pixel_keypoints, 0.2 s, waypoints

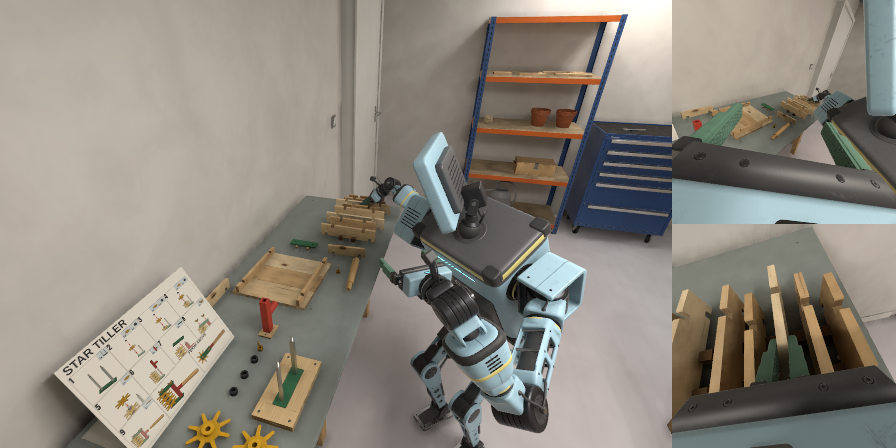R 147 -113 2006, -73 45 52, 31 -46 83, 13. L 173 90 914, -33 -39 86, 94 -14 29, 110. Base. Camera 927, -1 -88 -48

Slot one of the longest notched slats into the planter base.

R542445492524462496526460489 L593589500589545500544558500 B500500500
